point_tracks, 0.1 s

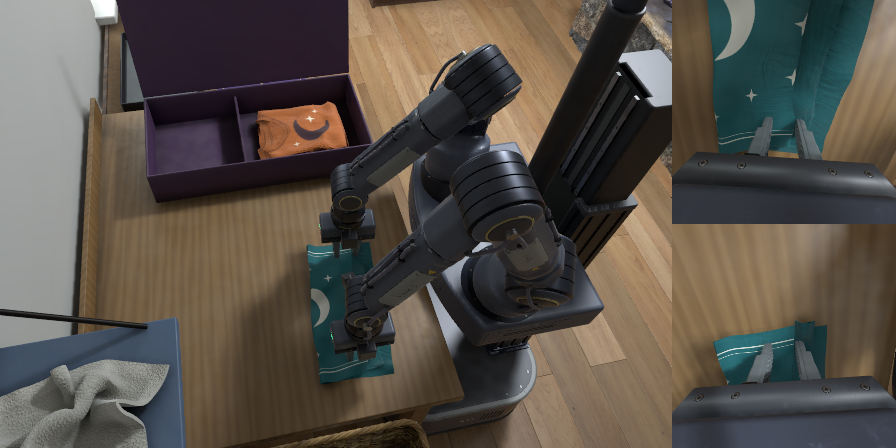R 22 59 1211, -1 57 82, 99 -8 8, 30. L 47 252 1077, -1 57 82, 98 -16 12, 30. Base. Camera 1040, 3 -57 -82
0: (346.6, 218.3, 1.112)
1: (333.7, 250.9, 1.209)
2: (356.0, 248.9, 1.213)
10: (362.1, 326.4, 0.978)
11: (371.5, 349.2, 1.080)
12: (346.7, 353.9, 1.074)
base: (0.000, 0.000, 0.000)

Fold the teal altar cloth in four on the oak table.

0: (347.4, 219.0, 1.115)
1: (333.9, 251.5, 1.212)
2: (357.3, 249.5, 1.215)
10: (362.9, 327.1, 0.981)
11: (373.1, 349.6, 1.083)
12: (346.9, 354.5, 1.077)
